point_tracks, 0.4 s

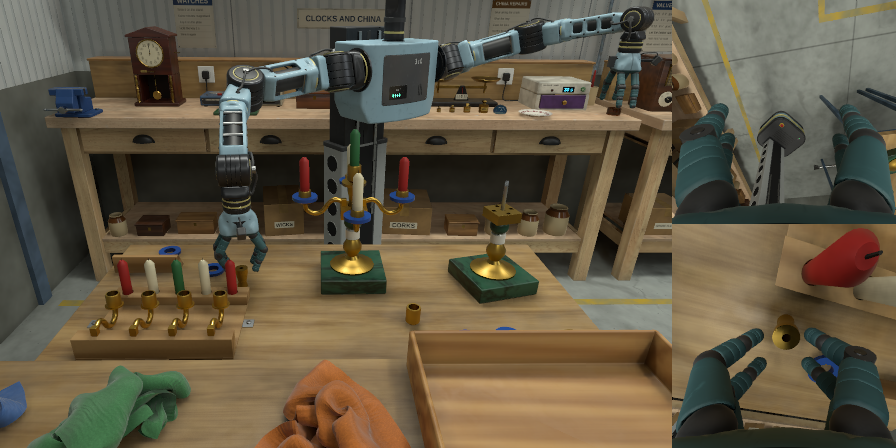R -213 90 1069, -1 91 42, -96 11 -26, 41, tips 18 -29 131, 19 29 131, -19 28 131, -19 -28 131. L 842 -373 1419, 0 91 42, -14 41 -90, 112, tips 19 66 131, 19 -66 131, -19 -66 131, -19 66 131. Base. Camera 574, 1 -91 -42
0: (236.6, 214.1, 1.019)
1: (254.3, 261.2, 1.077)
2: (226.8, 264.7, 1.062)
3: (0.018, -0.029, 0.131)
4: (0.019, 0.029, 0.131)
5: (-0.019, 0.028, 0.131)
6: (-0.019, -0.028, 0.131)
10: (626.7, 56.2, 1.369)
11: (625.2, 102.5, 1.360)
12: (608.0, 94.8, 1.478)
13: (0.019, 0.066, 0.131)
14: (0.019, -0.066, 0.131)
15: (-0.019, -0.066, 0.131)
16: (-0.019, 0.066, 0.131)
base: (0.000, 0.000, 0.000)

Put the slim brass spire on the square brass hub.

0: (236.6, 214.1, 1.019)
1: (250.4, 261.7, 1.075)
2: (230.7, 264.2, 1.064)
3: (0.018, -0.018, 0.130)
4: (0.019, 0.013, 0.128)
5: (-0.019, 0.014, 0.128)
6: (-0.019, -0.014, 0.128)
